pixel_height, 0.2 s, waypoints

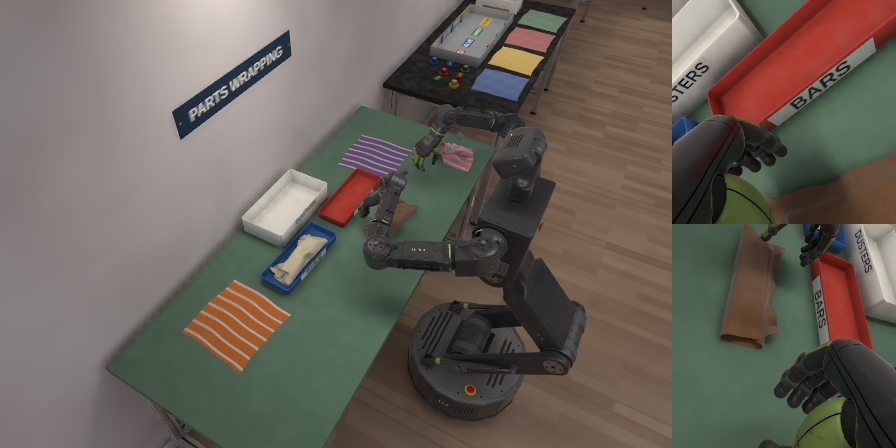R 359 1271 1521, 15 99 8, -87 17 -46, 37, tips 15 21 124, 21 73 125, 4 73 125, -12 74 121, -28 75 109. L 144 1339 1307, 15 98 -10, 83 -18 -52, 80, tips 15 0 125, 21 -95 126, 4 -94 126, -13 -95 122, -27 -93 108. Base. Camera 1407, -1 73 69, 100 1 0

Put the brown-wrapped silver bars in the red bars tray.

R427164137500500500499t500500500i500500500m500500500r500500500l500500500 L383211076504501507503t500502500i500499500m500499500r500499500l499496498
